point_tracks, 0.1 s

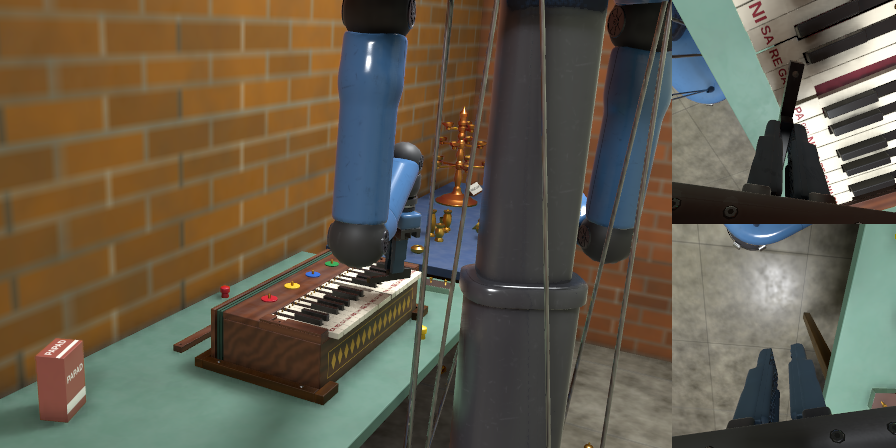R 412 72 1634, -4 96 27, -98 -10 20, 15. L 122 87 1546, -6 96 28, -49 -28 83, 10. Base. Camera 677, 4 -96 -27
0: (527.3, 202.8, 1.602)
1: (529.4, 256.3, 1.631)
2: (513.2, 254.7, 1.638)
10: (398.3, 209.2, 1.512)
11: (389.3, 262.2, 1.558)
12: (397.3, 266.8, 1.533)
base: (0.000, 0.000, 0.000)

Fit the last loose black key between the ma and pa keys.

0: (527.2, 202.8, 1.602)
1: (529.4, 256.3, 1.631)
2: (513.2, 254.7, 1.638)
10: (391.7, 207.9, 1.518)
11: (384.8, 261.5, 1.560)
12: (388.7, 264.7, 1.542)
